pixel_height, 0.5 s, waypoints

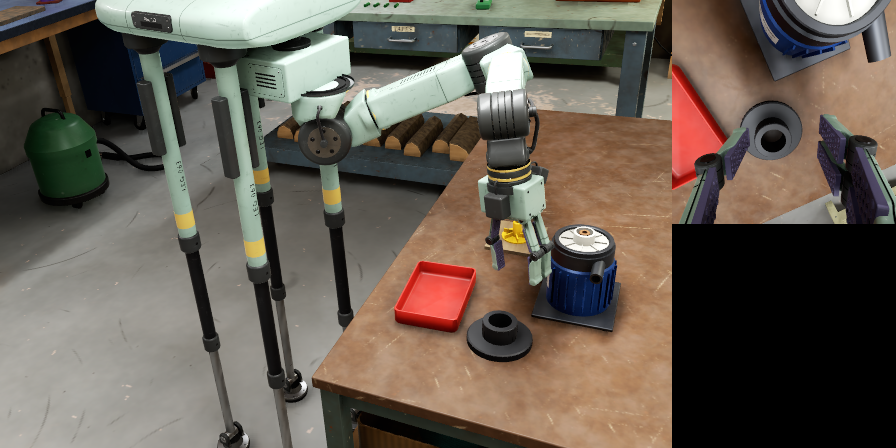R 237 622 912, 11 99 -10, 67 -15 -72, 64. Base. Camera 752, -4 50 87, 100 8 0

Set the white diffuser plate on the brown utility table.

R570193204476500472496 B500500500
